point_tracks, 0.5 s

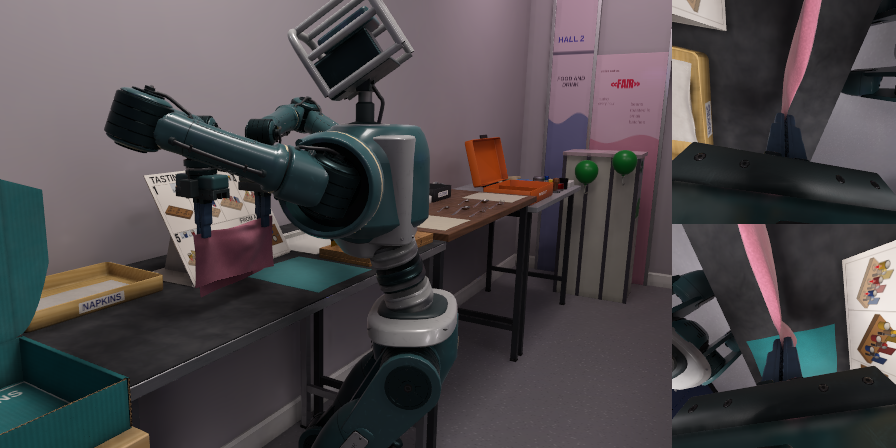R -172 -6 1372, -1 98 19, -83 -11 54, 2. L -276 16 1214, 0 98 19, 83 11 -55, 2. Base. Camera 1263, 0 -98 -19
0: (261.3, 169.8, 1.349)
1: (265.8, 221.1, 1.366)
2: (258.7, 220.1, 1.378)
10: (200.5, 173.5, 1.191)
11: (206.8, 231.4, 1.208)
12: (199.4, 230.2, 1.220)
base: (0.000, 0.000, 0.000)

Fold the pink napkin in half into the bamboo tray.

0: (254.5, 171.0, 1.347)
1: (258.8, 222.3, 1.364)
2: (252.3, 221.4, 1.375)
10: (192.9, 175.3, 1.189)
11: (199.1, 233.3, 1.206)
12: (191.0, 231.9, 1.219)
